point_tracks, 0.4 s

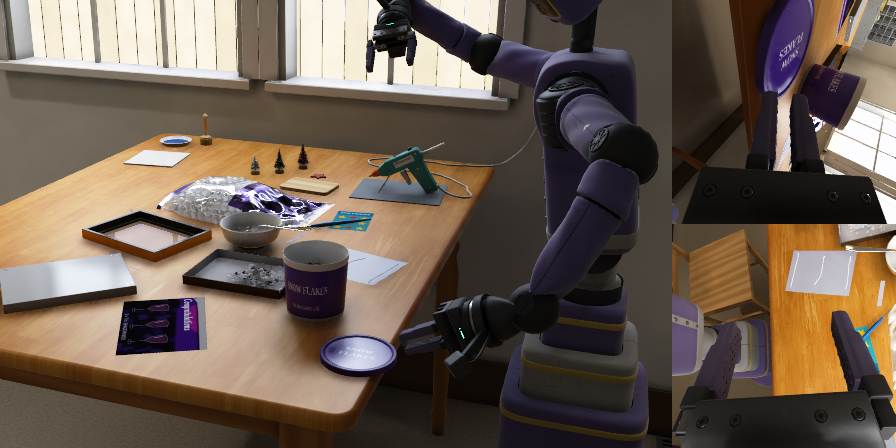R 101 -305 1595, -12 81 -57, -94 10 34, 68. L 103 160 1152, -82 30 49, -41 -90 -13, 10. Camera 580, 1 -94 -34
0: (393.7, 18.1, 1.664)
1: (411.2, 57.0, 1.580)
2: (366.5, 64.7, 1.610)
10: (491.1, 318.8, 1.093)
11: (406.6, 330.8, 1.150)
12: (415.2, 350.0, 1.154)

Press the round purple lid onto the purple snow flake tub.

0: (393.4, 18.1, 1.664)
1: (410.9, 57.0, 1.580)
2: (366.2, 64.8, 1.610)
10: (499.8, 345.4, 1.103)
11: (410.9, 337.2, 1.151)
12: (417.0, 362.9, 1.160)
